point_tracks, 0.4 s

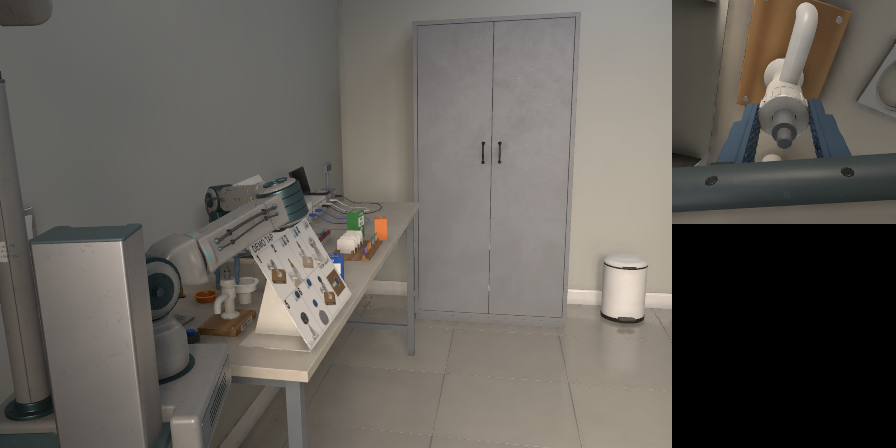R -296 150 1755, 3 98 21, -99 5 -10, 40. Base. Camera 654, -4 -97 -22
0: (223.6, 235.0, 1.730)
1: (237.8, 277.0, 1.758)
2: (215.6, 278.4, 1.752)
base: (0.000, 0.000, 0.000)

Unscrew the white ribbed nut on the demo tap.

0: (224.0, 235.1, 1.729)
1: (240.4, 276.9, 1.759)
2: (213.0, 278.7, 1.749)
